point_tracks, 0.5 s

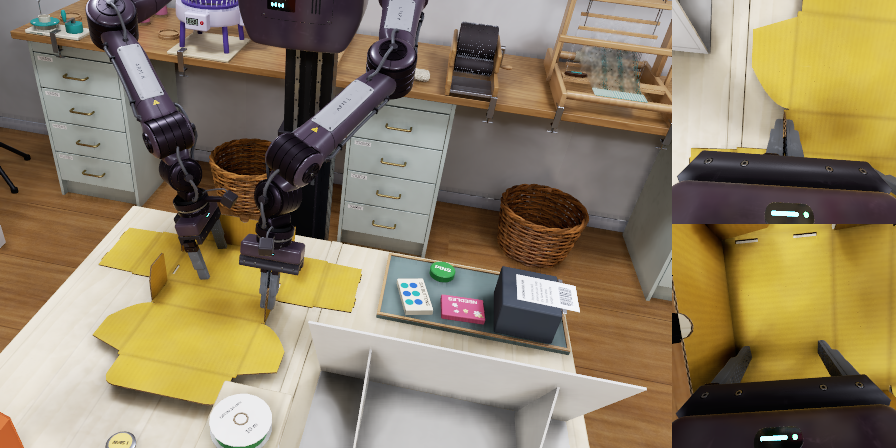R -261 72 1235, 19 83 53, -18 56 -81, 96. L -128 145 1102, -12 94 32, -98 -17 11, 3. Base. Camera 804, 8 -82 -57
0: (193.8, 209.1, 1.172)
1: (220.8, 241.1, 1.282)
2: (201.5, 274.1, 1.188)
10: (272.7, 241.1, 1.063)
11: (261.2, 299.1, 1.104)
12: (272.8, 301.3, 1.101)
base: (0.000, 0.000, 0.000)

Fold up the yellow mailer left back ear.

0: (194.4, 215.1, 1.182)
1: (221.2, 246.1, 1.293)
2: (201.8, 279.5, 1.199)
10: (280.9, 220.0, 1.097)
11: (269.2, 276.4, 1.140)
12: (281.1, 278.7, 1.137)
base: (0.000, 0.000, 0.001)
